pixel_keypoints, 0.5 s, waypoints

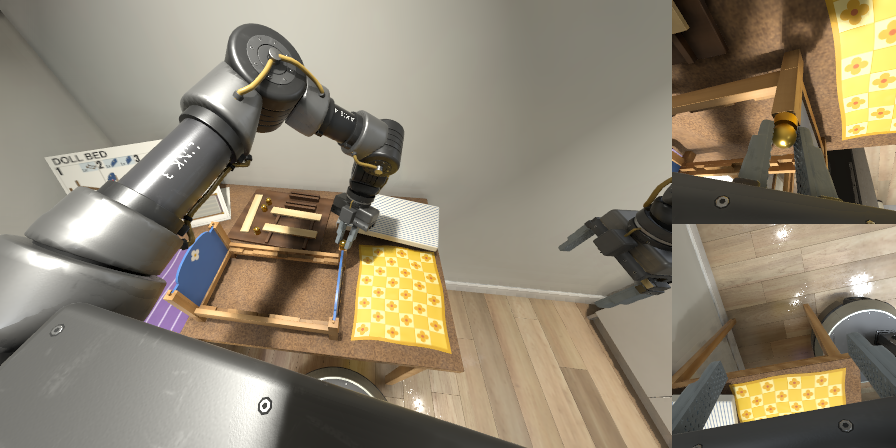R 486 94 436, 0 64 77, -8 77 -64, 110. L 21 48 610, -27 83 48, 79 48 -39, 20. Base. Camera 638, 0 -64 -77

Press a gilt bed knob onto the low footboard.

R812514505727529503769619504 L521468505510528511504523498 B500500500
